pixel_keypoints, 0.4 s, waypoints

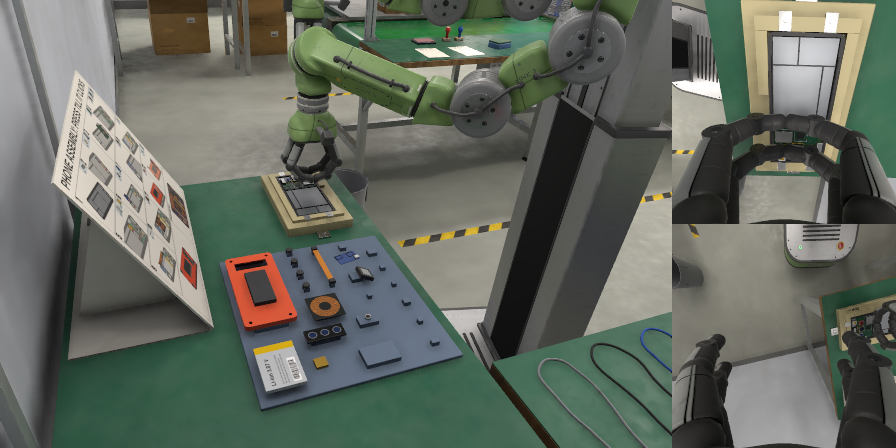R -66 -374 1166, -4 84 54, 12 54 -83, 126, tips 18 -74 147, 18 74 147, -18 74 147, -18 -74 147. L -51 -93 1051, -4 84 54, -94 15 -32, 0, tips 18 7 131, 18 -5 130, -18 -6 130, -18 7 130. Camera 537, 5 -84 -54

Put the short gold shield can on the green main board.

R471170500 L476348490t500503500i500497500m500497500r500503500
